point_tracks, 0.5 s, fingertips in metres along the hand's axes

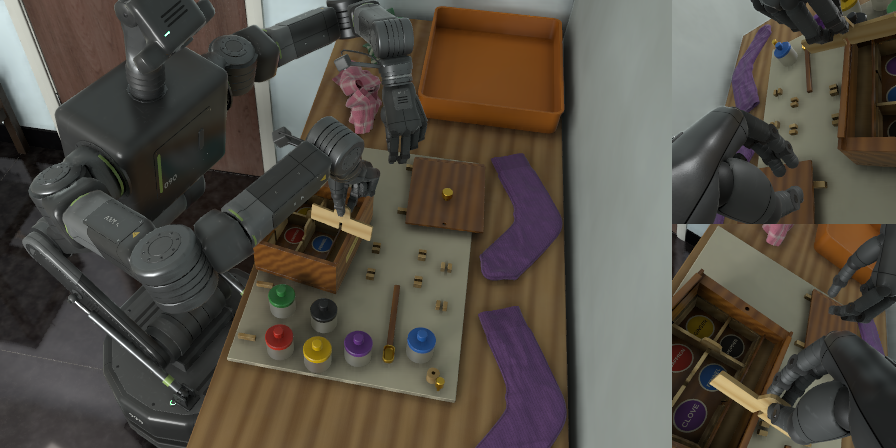R 13 -32 1232, -7 77 63, 41 -55 73, 0, tips 15 39 124, 23 54 125, 5 53 125, -10 42 57, -22 41 52. L 116 -144 1347, 0 67 75, -23 -73 65, 16, tips 15 -32 124, 24 -63 125, 6 -62 125, -10 -40 66, -21 -39 59. Camera 1074, 0 -66 -75
0: (347.6, 150.7, 1.156)
1: (340.1, 208.8, 1.224)
2: (344.5, 202.9, 1.239)
3 thumb: (0.015, 0.039, 0.124)
4 index: (0.023, 0.054, 0.125)
5 middle: (0.005, 0.053, 0.125)
6 ring: (-0.010, 0.042, 0.057)
7 little: (-0.022, 0.041, 0.052)
10: (396.7, 103.5, 1.257)
11: (390.2, 145.4, 1.358)
12: (395.3, 157.1, 1.335)
13 thumb: (0.015, -0.032, 0.124)
14 index: (0.024, -0.063, 0.125)
15 middle: (0.006, -0.062, 0.125)
16 ring: (-0.010, -0.040, 0.066)
17 little: (-0.021, -0.039, 0.059)

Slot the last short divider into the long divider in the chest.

0: (311.6, 143.1, 1.200)
1: (299.8, 201.3, 1.259)
2: (305.7, 197.3, 1.274)
3 thumb: (0.017, 0.057, 0.117)
4 index: (0.022, 0.046, 0.122)
5 middle: (0.005, 0.044, 0.120)
6 ring: (-0.010, 0.042, 0.056)
7 little: (-0.021, 0.040, 0.052)
10: (396.7, 103.2, 1.257)
11: (390.2, 145.1, 1.359)
12: (395.4, 157.0, 1.335)
16 ring: (-0.010, -0.040, 0.065)
